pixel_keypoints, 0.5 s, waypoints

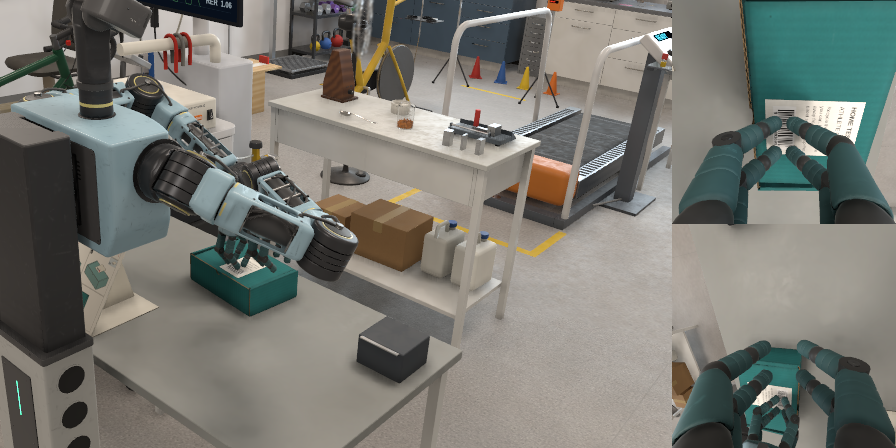R -141 81 1698, 8 83 55, -70 44 -57, 26, tips 18 -21 131, 19 21 131, -19 21 131, -19 -21 131. L -250 90 1861, -7 91 41, 70 -25 67, 4, tips 18 10 131, 19 -10 131, -19 -10 131, -19 10 131. Base. Camera 968, 7 -91 -41

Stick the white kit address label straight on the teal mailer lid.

R431485500452538507423565493t500478500i500522500m500522500r500478500 L379441504393500516365514492t500532500i500467500m500468500r500533500 B500500500
